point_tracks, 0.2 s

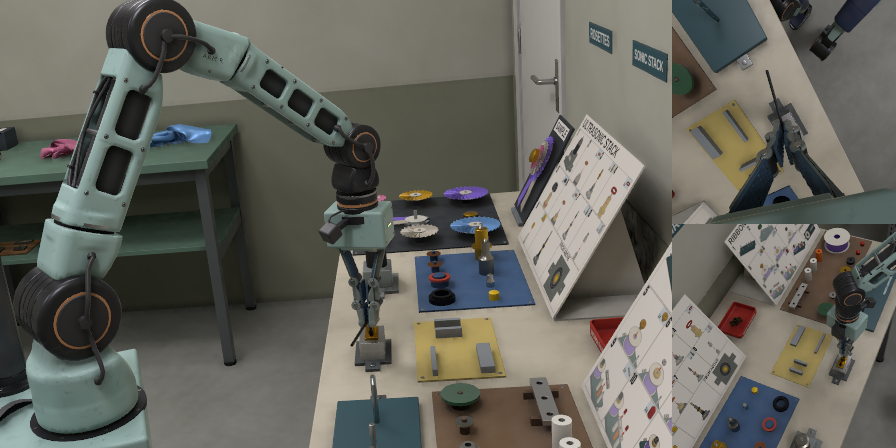R 52 144 1362, 10 94 31, -95 -1 32, 3. Base. Camera 646, -10 -94 -31
0: (360.5, 242.7, 1.324)
1: (374.2, 312.7, 1.358)
2: (360.5, 312.2, 1.366)
base: (0.000, 0.000, 0.000)

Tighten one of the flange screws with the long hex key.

0: (359.7, 242.6, 1.325)
1: (371.0, 313.8, 1.355)
2: (362.2, 310.9, 1.370)
